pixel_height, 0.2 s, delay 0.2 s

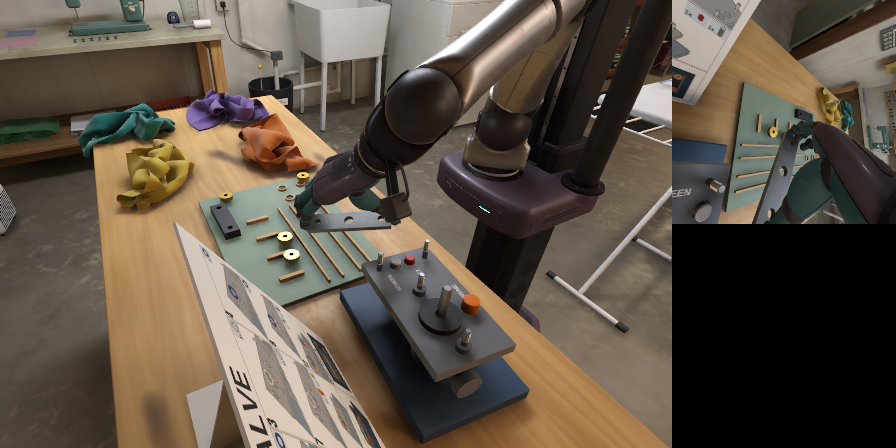R 25 364 499, 21 90 38, -97 16 17, 96, tips 15 -23 118, 21 116 119, 5 116 122, -13 108 121, -29 105 102. Base. Camera 492, 1 59 80, 100 -1 0

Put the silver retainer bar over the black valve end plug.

R373230146486438494500t499509503i500489505m500488503l500500500 B500500500
